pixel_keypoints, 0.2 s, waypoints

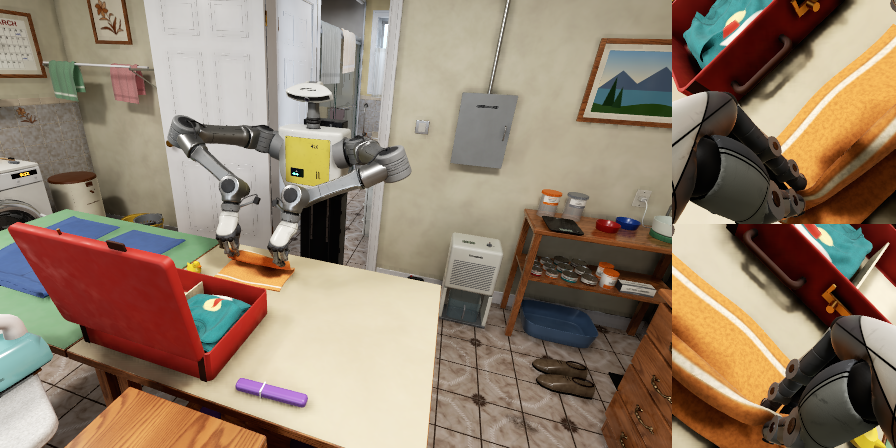R -365 100 1258, -1 80 59, -14 59 -80, 2, tips 16 38 136, 27 54 136, 8 57 137, -11 46 60. L -188 129 1212, 6 81 58, 45 -54 71, 0, tips 17 -40 135, 26 -56 136, 8 -56 136, -11 -46 60. Base. Camera 1497, 4 -92 -40

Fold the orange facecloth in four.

R390508489397545490396548497t502519494i497491497m499492496r500499500 L437522489446558493443564493t502483494i498509496m499507497r500500500 B500500500
